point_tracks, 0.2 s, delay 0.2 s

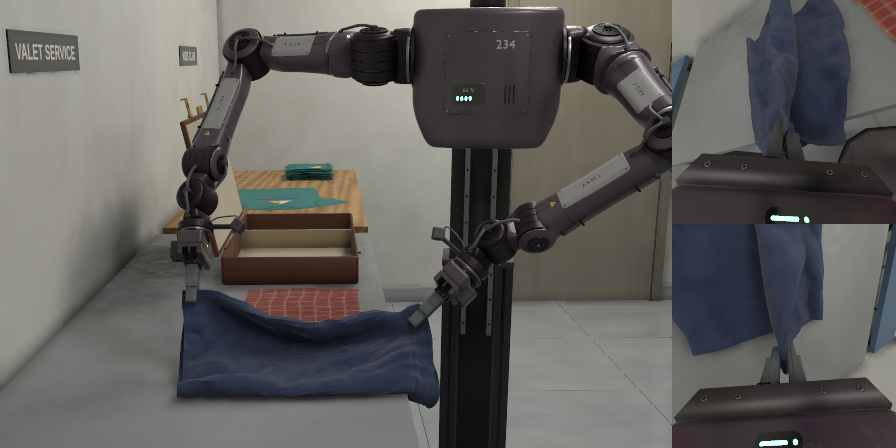R -279 143 1469, 1 94 -35, 1 -35 -94, 10. L 149 178 1408, -71 70 -4, 21 26 94, 3. Base. Camera 571, 0 -98 -21
0: (194.2, 238.3, 1.511)
1: (192.3, 298.7, 1.483)
2: (189.6, 294.7, 1.455)
10: (461.3, 273.5, 1.412)
11: (416.2, 319.7, 1.419)
12: (414.8, 317.9, 1.397)
base: (0.000, 0.000, 0.000)

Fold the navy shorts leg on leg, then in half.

0: (199.4, 251.5, 1.562)
1: (196.9, 309.2, 1.524)
2: (194.8, 305.2, 1.501)
10: (457.4, 280.7, 1.444)
11: (415.2, 327.9, 1.443)
12: (413.0, 325.1, 1.425)
